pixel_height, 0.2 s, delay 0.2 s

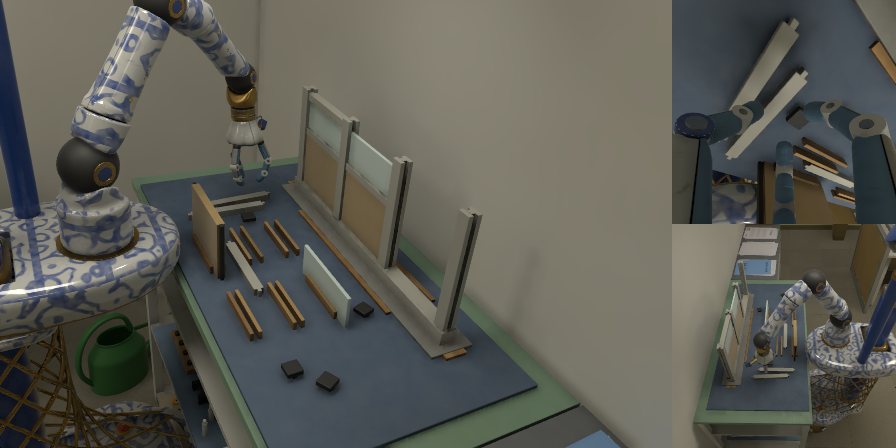R -162 716 1389, 9 99 -13, 59 -16 -79, 43, tips 0 -30 147, 25 15 147, -25 15 146. Base. Camera 818, 5 51 86, 100 -9 0

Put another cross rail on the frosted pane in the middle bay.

R247180078501513500501t500500500i500500500m500500500
